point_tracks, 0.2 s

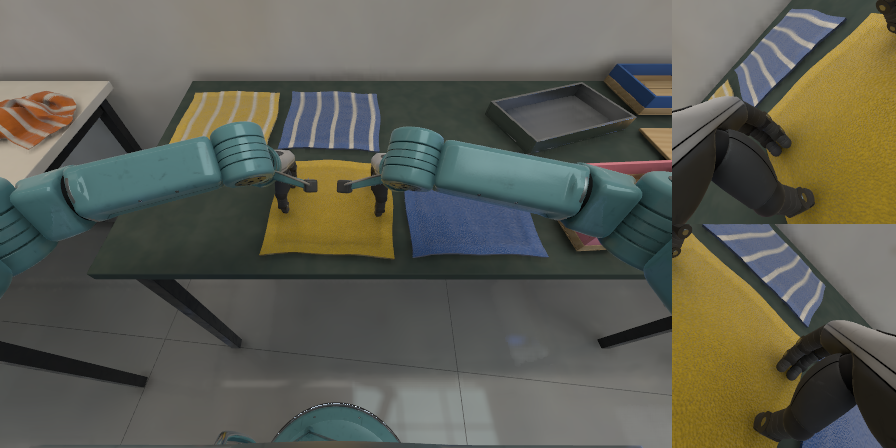R 86 -53 579, 0 58 82, 5 -82 58, 52, tips 15 14 124, 21 80 125, 4 81 126. L -100 -60 585, 0 58 82, -5 82 -57, 52, tips 15 -14 124, 21 -80 125, 4 -81 125. Base. Head 0 55. Camera 468, 0 -57 -82
0: (385.5, 150.8, 0.481)
1: (377.6, 210.8, 0.559)
2: (376.2, 184.0, 0.600)
3: (0.015, 0.014, 0.124)
4: (0.021, 0.080, 0.125)
5: (0.004, 0.081, 0.126)
10: (277.0, 147.7, 0.487)
11: (284.0, 207.4, 0.564)
12: (289.2, 181.1, 0.606)
13: (0.015, -0.014, 0.124)
14: (0.021, -0.080, 0.125)
15: (0.004, -0.081, 0.125)
base: (0.000, 0.000, 0.000)
head: (0.001, 0.958)

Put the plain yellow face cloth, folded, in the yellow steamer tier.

0: (385.4, 151.3, 0.482)
1: (377.5, 211.1, 0.560)
2: (376.2, 184.3, 0.601)
5: (0.004, 0.081, 0.125)
10: (277.1, 148.2, 0.488)
11: (284.1, 207.7, 0.565)
12: (289.2, 181.4, 0.606)
